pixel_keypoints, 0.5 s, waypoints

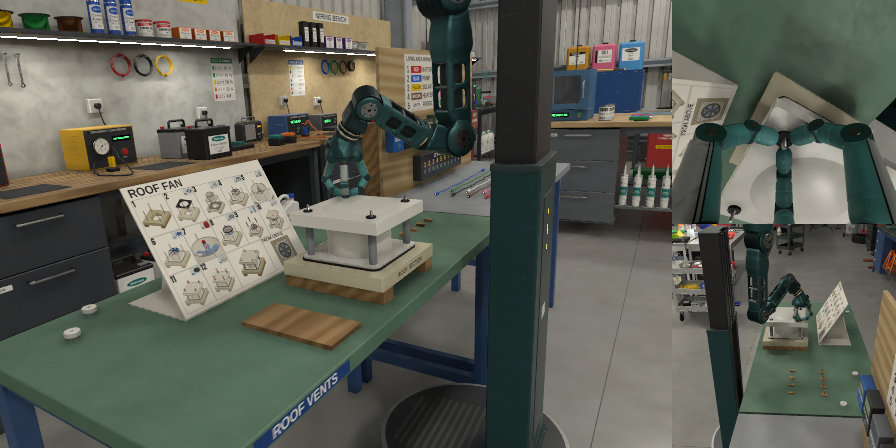R 26 -67 1268, 6 96 26, 83 10 -54, 16, tips 0 -16 136, 14 8 136, -14 8 136. Base. Camera 1233, -6 -96 -26

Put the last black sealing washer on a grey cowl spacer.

R507389500502459502516461499t500497500i502501500m498501500 B500500500
